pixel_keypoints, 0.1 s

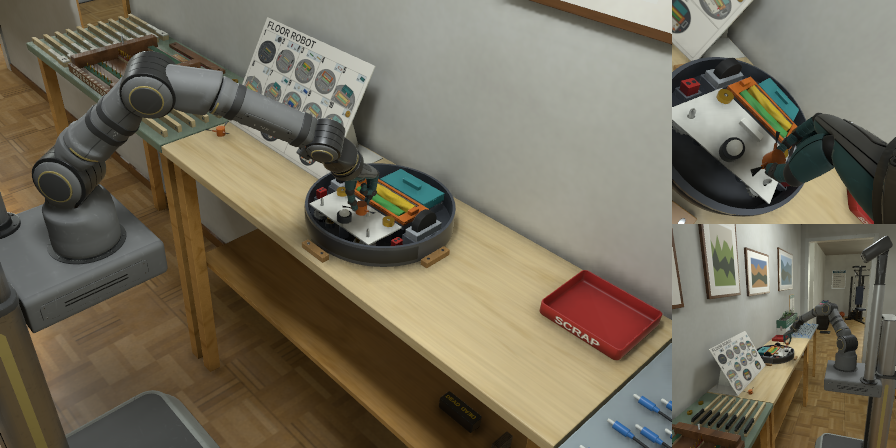R 52 -43 1425, -1 81 59, 77 -37 53, 10, tips 14 23 104, 13 54 105, 5 38 53. Base. Camera 922, 1 -81 -59

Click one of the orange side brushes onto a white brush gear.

R535413493529491495536485492t501513496i502487496m500500500 B500500500
